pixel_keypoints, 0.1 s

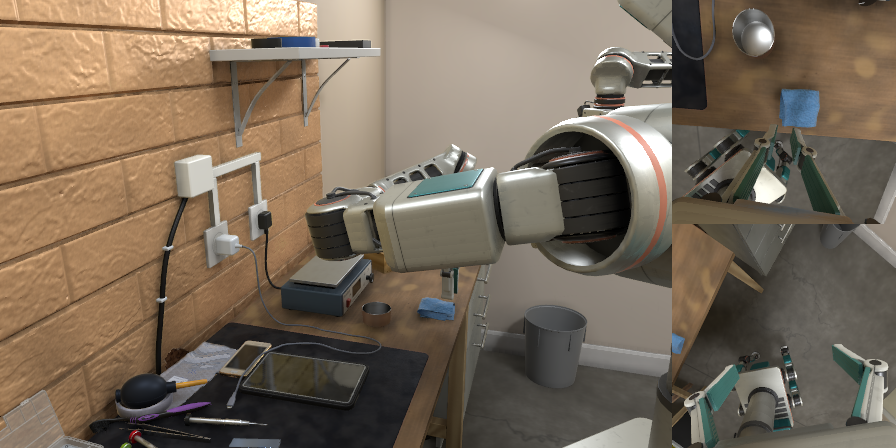R 625 -93 1306, 3 96 29, 91 -14 39, 144. L 247 138 1192, 4 95 30, 46 -28 84, 24. Camera 560, -3 -96 -29

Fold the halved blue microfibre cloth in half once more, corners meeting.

L613523500616594499606605503
